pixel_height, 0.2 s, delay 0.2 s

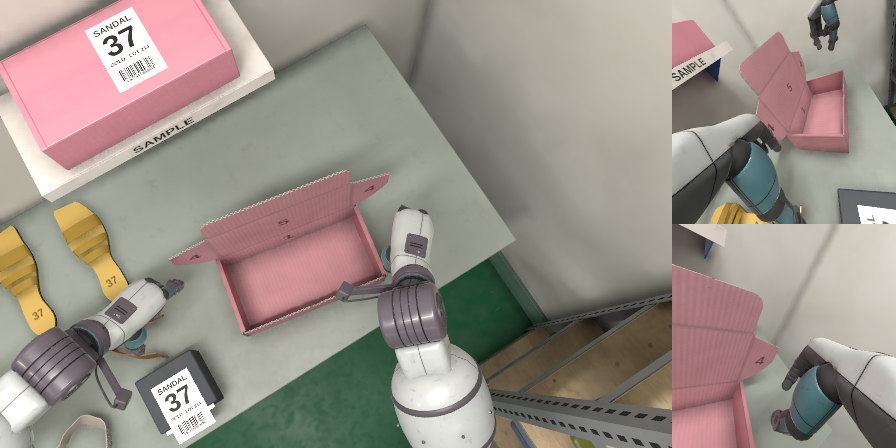R 110 1054 229, -7 98 17, 31 -14 94, 20, tips 21 30 153, 22 86 154, 8 54 93. L -314 1087 96, 0 100 -1, -49 0 -87, 76, tips 21 8 153, 21 -122 155, 9 -54 93. Base. Camera 1245, 0 97 24, 100 0 0

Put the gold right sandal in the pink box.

R394238192500500500501t500500500i500500500m500500500 L110306139500471501475t500482500i500518498m500500500 B500500500
